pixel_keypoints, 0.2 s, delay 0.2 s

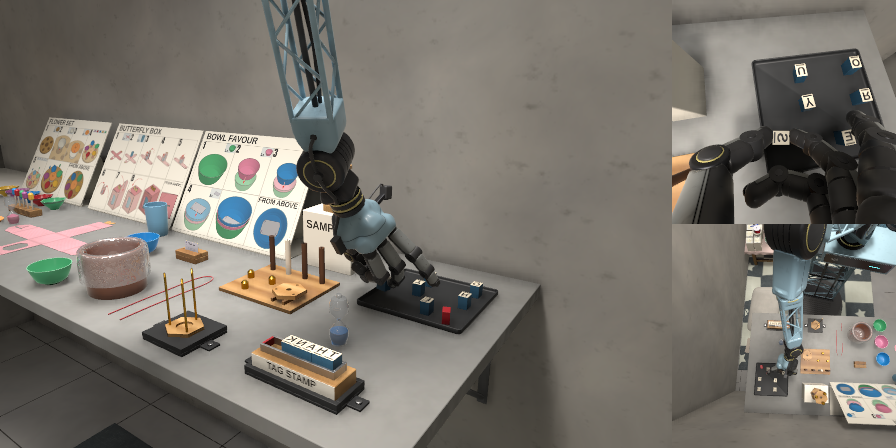R 94 101 975, 40 74 54, 67 17 -72, 17, tips 0 -26 174, 30 91 178, 0 15 178, -30 -25 119. Base. Camera 423, -1 -96 -29

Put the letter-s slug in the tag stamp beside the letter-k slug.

R515456434531529439542532452t500505498m500491496r500500500 B500500500
